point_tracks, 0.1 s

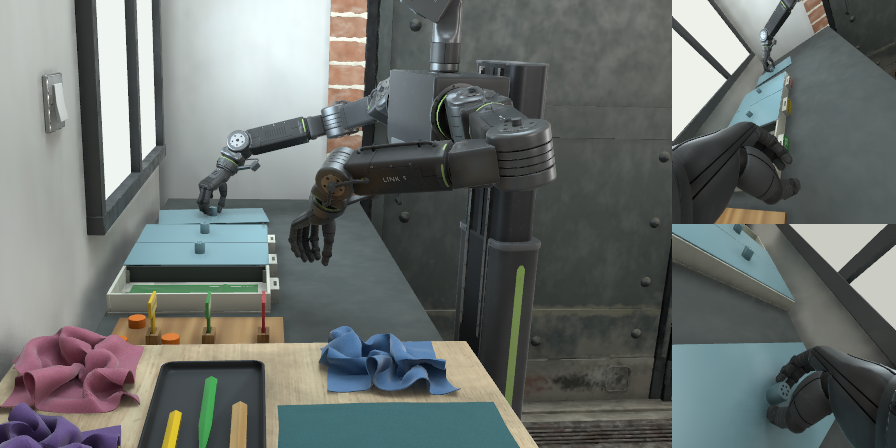R -343 -39 2032, -8 97 25, -68 13 -72, 28, tips 12 20 104, 20 60 105, 5 60 105, -9 34 51, -18 34 45. L -29 61 1331, 4 96 29, 56 22 -80, 18, tips 13 -24 104, 17 -55 105, 4 -55 105, -11 -55 102, -23 -56 92. Base. Camera 501, 3 -97 -25
0: (214.1, 166.8, 2.002)
1: (219.1, 208.0, 2.049)
2: (205.5, 210.0, 2.015)
3: (0.012, 0.020, 0.104)
4: (0.020, 0.060, 0.105)
5: (0.005, 0.060, 0.105)
6: (-0.009, 0.034, 0.051)
7: (-0.018, 0.034, 0.045)
10: (316.0, 192.7, 1.296)
11: (324.7, 258.8, 1.316)
12: (313.4, 253.3, 1.347)
13: (0.013, -0.024, 0.104)
14: (0.017, -0.055, 0.105)
15: (0.004, -0.055, 0.105)
16: (-0.011, -0.055, 0.102)
17: (-0.023, -0.056, 0.092)
base: (0.000, 0.000, 0.000)

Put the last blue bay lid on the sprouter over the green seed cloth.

0: (214.1, 166.8, 2.002)
1: (219.2, 208.0, 2.049)
2: (205.4, 210.0, 2.014)
3: (0.013, 0.019, 0.105)
4: (0.020, 0.061, 0.105)
6: (-0.009, 0.034, 0.054)
7: (-0.017, 0.033, 0.047)
10: (316.0, 192.7, 1.296)
11: (324.7, 258.8, 1.316)
12: (313.4, 253.3, 1.346)
15: (0.004, -0.055, 0.106)
16: (-0.011, -0.054, 0.102)
17: (-0.023, -0.056, 0.091)
